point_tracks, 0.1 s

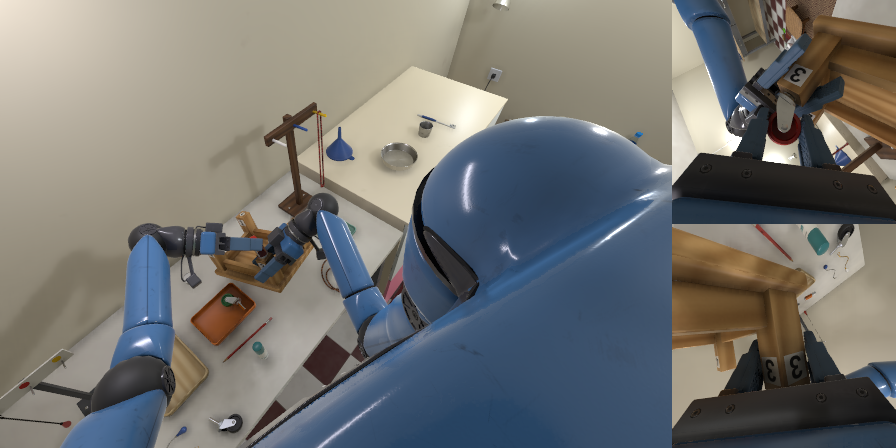R -190 114 772, -71 68 18, 30 53 -79, 49. L -196 49 745, 91 6 41, -41 3 91, 39. Base. Camera 1735, 0 -59 -80
0: (292.4, 236.3, 0.750)
1: (258.2, 259.5, 0.799)
2: (261.2, 277.3, 0.744)
10: (200.8, 241.5, 0.696)
11: (252.5, 242.9, 0.771)
12: (256.6, 243.7, 0.718)
base: (0.000, 0.000, 0.000)

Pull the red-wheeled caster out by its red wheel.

0: (292.8, 236.1, 0.747)
1: (258.5, 260.0, 0.793)
2: (261.2, 275.6, 0.747)
10: (200.6, 241.8, 0.695)
11: (253.7, 243.4, 0.753)
12: (255.2, 243.7, 0.734)
